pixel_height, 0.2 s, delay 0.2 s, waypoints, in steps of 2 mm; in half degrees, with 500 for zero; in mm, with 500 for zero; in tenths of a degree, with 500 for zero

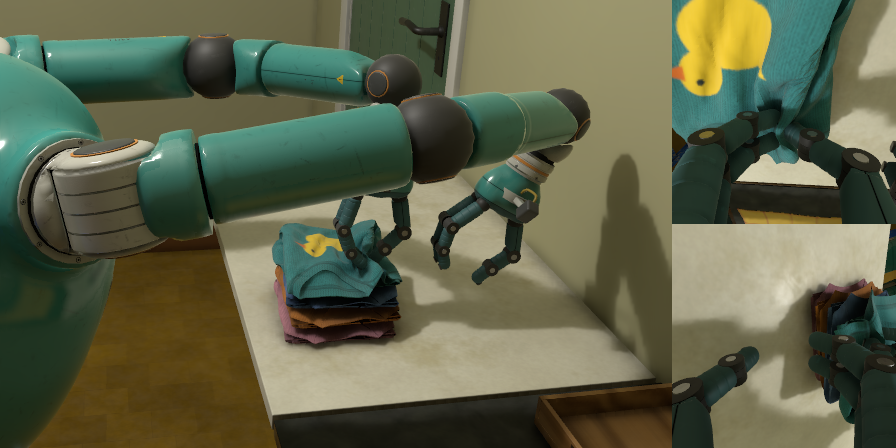R 204 549 1101, -46 88 -11, -87 -47 -14, 43, tips 0 -31 145, 12 29 147, -12 29 147. L 76 543 1098, -7 99 -12, 99 9 14, 1, tips 0 8 143, 12 -11 145, -12 -10 146. Base. Camera 1418, 2 41 91, 100 -6 0

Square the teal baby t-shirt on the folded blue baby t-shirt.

R462263434501500498501t500500500i500500500m500500500 L370253439500500499523t500513502i500491501m500491501 B500500500
